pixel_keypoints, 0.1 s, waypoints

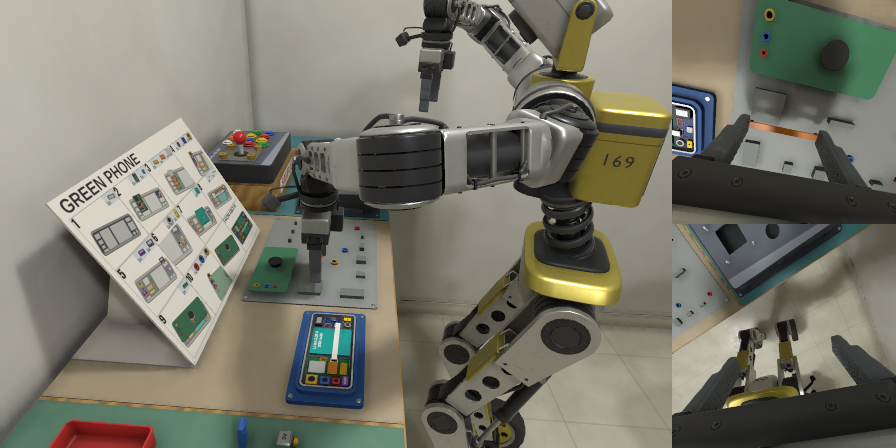R 223 -294 1035, -2 88 47, 37 -43 82, 110. L -33 73 821, -2 88 48, 7 -47 88, 80. Base. Camera 496, 2 -88 -47

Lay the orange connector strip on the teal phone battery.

R598236500 L485508389487576397481624397 B500500500
